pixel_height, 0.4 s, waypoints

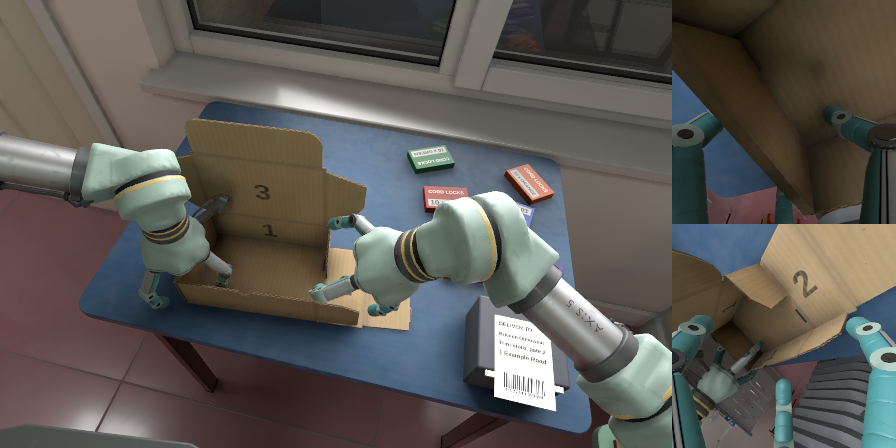R 14 510 271, -55 81 23, 4 30 -95, 110, tips 0 -82 144, 67 38 147, -26 15 142. L -225 599 319, -7 100 2, 99 7 -15, 89, tips 0 52 147, 45 -26 147, -45 -26 146. Base. Camera 620, 2 81 58, 100 -2 0

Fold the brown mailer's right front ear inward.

R347300096500500500471t500528503i483490500m499501491 L186281008500500507484t500485500i500500500m499499500 B500500500
